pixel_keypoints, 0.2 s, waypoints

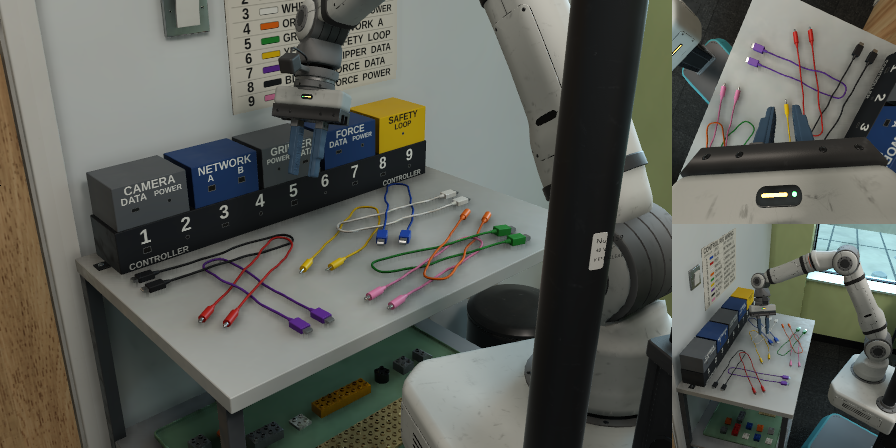R -50 -86 1152, -13 99 3, -93 -13 33, 22. Camera 574, -2 -91 -42

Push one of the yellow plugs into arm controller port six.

R477321508480438508456432508
